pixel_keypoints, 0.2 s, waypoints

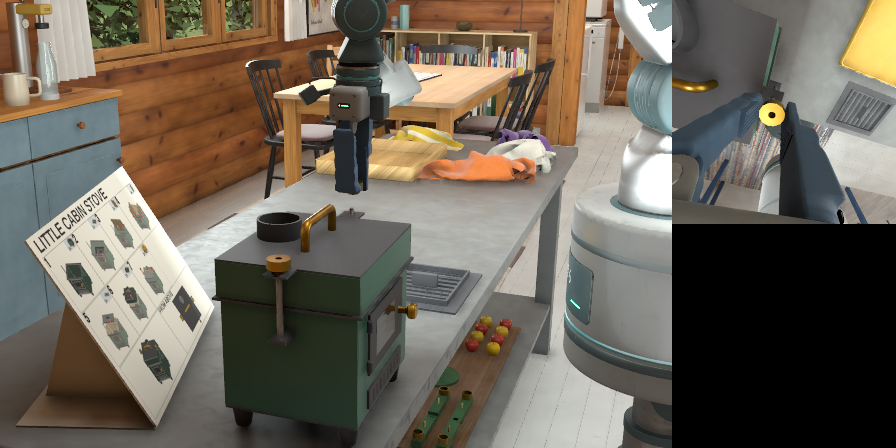R 30 -62 1264, -1 96 29, 34 -27 90, 28. Base. Camera 590, 0 -96 -29

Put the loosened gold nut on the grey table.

R528308518523427528531423506 B500500500
